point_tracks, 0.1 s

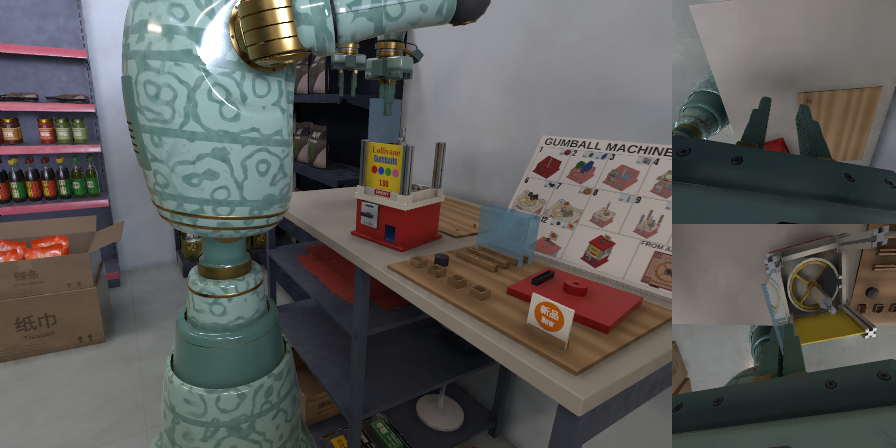R 123 -280 962, -3 96 29, 68 23 -69, 2. L 38 -447 1321, -3 96 29, 98 -2 18, 30. Base. Camera 1143, 3 -96 -29
0: (388.3, 57.9, 0.927)
1: (381.3, 109.9, 0.969)
2: (388.2, 110.2, 0.954)
10: (347.6, 53.8, 1.286)
11: (353.3, 92.2, 1.326)
12: (339.0, 91.6, 1.317)
base: (0.000, 0.000, 0.000)

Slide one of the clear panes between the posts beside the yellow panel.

0: (388.1, 62.1, 0.930)
1: (381.5, 113.8, 0.972)
2: (387.8, 114.1, 0.958)
10: (347.6, 53.7, 1.286)
11: (353.3, 92.1, 1.325)
12: (339.0, 91.6, 1.316)
